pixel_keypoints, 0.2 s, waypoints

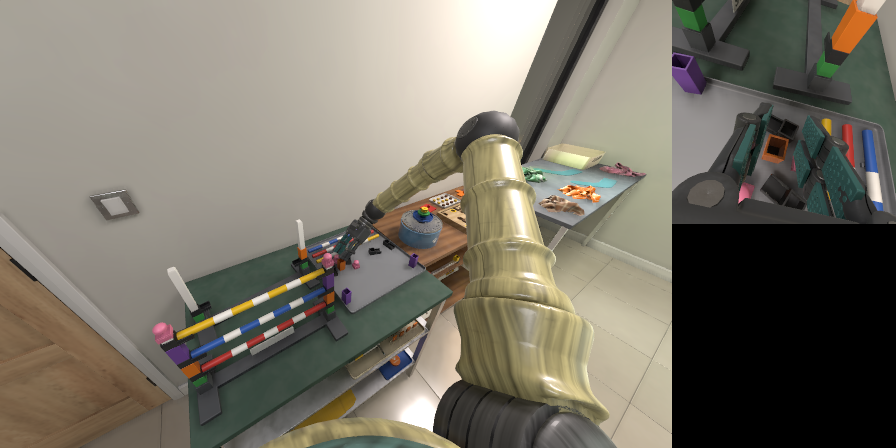R 25 121 952, -60 79 11, -52 -49 70, 36. Base. Camera 744, 0 -82 -57

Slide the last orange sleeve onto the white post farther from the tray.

R522512507508550507501538507 B500500500
